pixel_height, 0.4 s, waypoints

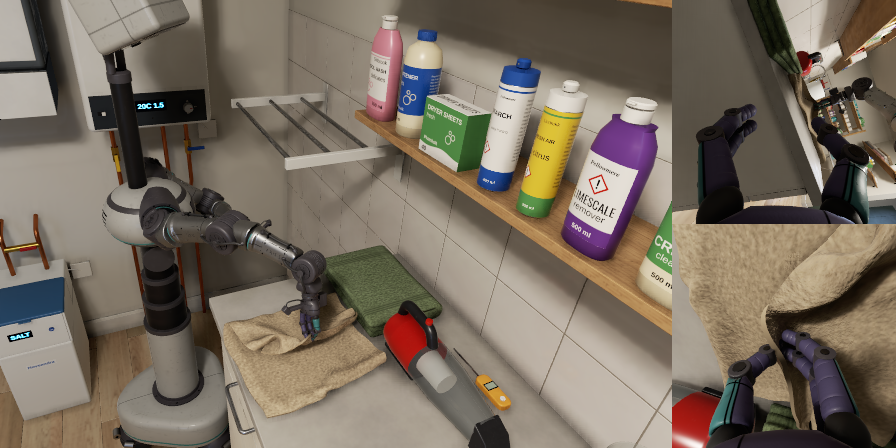R -12 788 808, 7 97 -23, -60 22 77, 0, tips 0 -5 97, 8 4 98, -8 0 97. L -146 820 1207, 74 8 -67, -28 -87 -41, 45, tips 0 29 96, 8 -28 97, -8 -28 97. Camera 843, 3 51 86, 100 -6 0

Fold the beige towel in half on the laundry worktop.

R318345060493506474500t500523485i500482489m500484490 L272247023500500500501t500500500i500500500m500500500
